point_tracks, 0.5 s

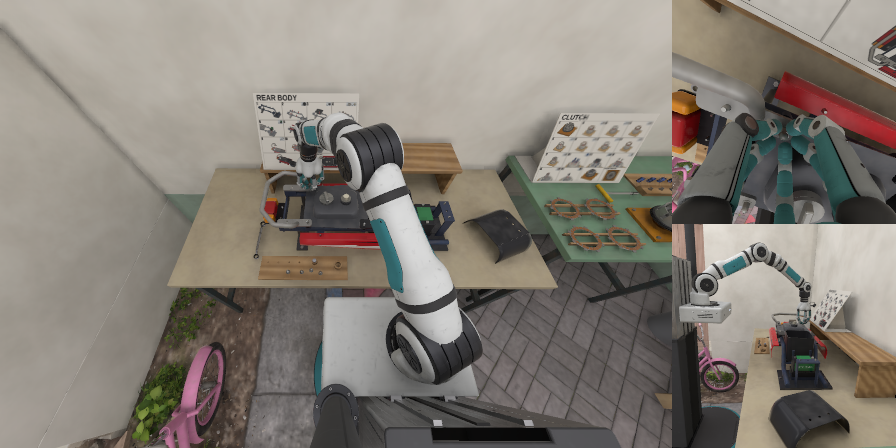R -109 -170 949, -5 51 86, 86 46 -22, 18, tips 0 -18 146, 16 -4 146, 10 14 146, -8 14 145, -18 -5 146. Base. Head 0 57. Camera 906, 0 -54 -84
0: (307.9, 161.8, 0.847)
1: (305.6, 181.1, 0.954)
2: (313.1, 184.9, 0.945)
3: (0.000, -0.018, 0.146)
4: (0.016, -0.004, 0.146)
5: (0.010, 0.014, 0.146)
6: (-0.008, 0.014, 0.145)
7: (-0.018, -0.005, 0.146)
base: (0.000, 0.000, 0.000)
head: (0.001, 0.996)

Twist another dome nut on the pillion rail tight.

0: (307.8, 161.8, 0.846)
1: (304.8, 184.5, 0.943)
2: (313.6, 181.3, 0.955)
4: (0.018, -0.005, 0.147)
5: (0.011, 0.015, 0.146)
6: (-0.010, 0.015, 0.146)
